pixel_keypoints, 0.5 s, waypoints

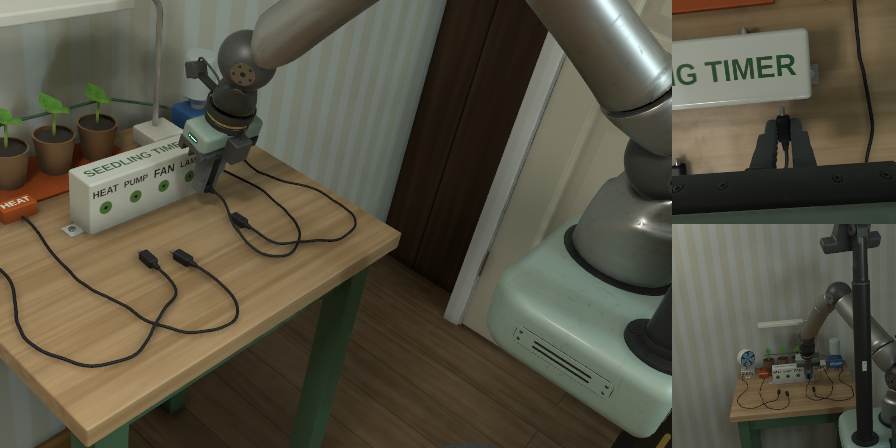R -198 -65 1039, -37 66 65, 63 -34 70, 13. Camera 1390, 18 -81 -56

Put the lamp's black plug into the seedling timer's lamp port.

R381337509356429513366424504
